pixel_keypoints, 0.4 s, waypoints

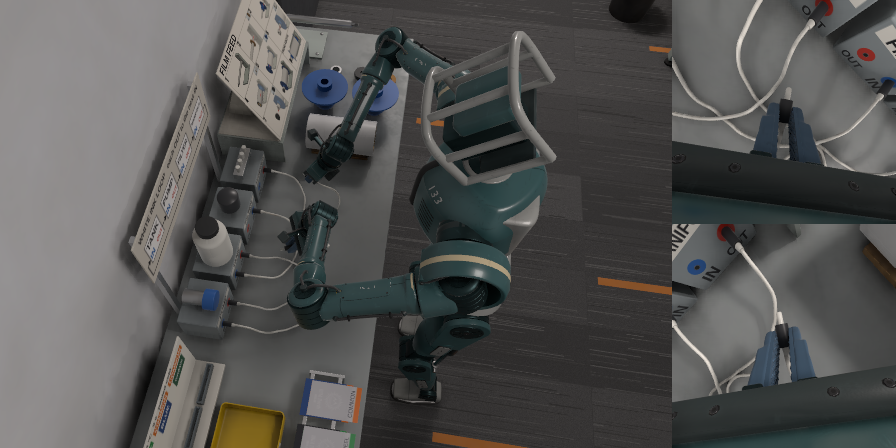R -73 -139 1740, -40 29 87, 61 -63 49, 12. L -124 61 1629, -44 39 81, -27 -92 30, 12. Base. Camera 1532, 0 -49 -87

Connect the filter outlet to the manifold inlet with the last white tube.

R467405509449440503451434501 L451498515436506518436516521 B501500500
